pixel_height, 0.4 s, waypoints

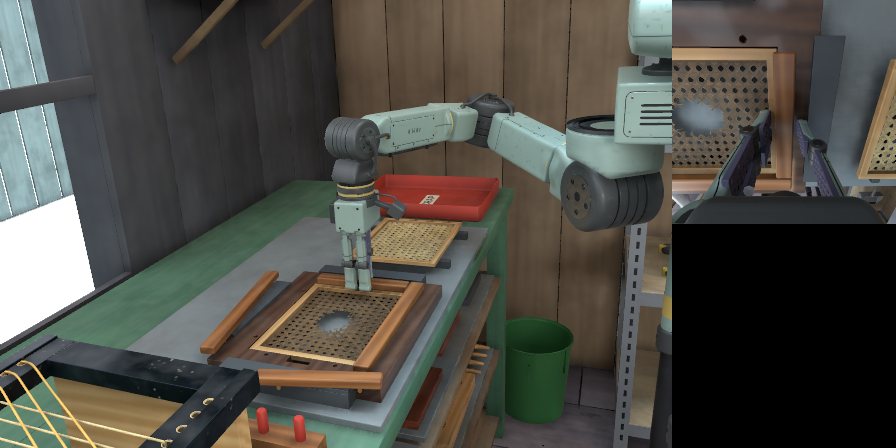R 13 450 1023, 0 100 1, 39 -1 92, 32. Base. Camera 505, -2 32 95, 100 8 0

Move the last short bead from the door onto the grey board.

R361274055500500500468 B500500500
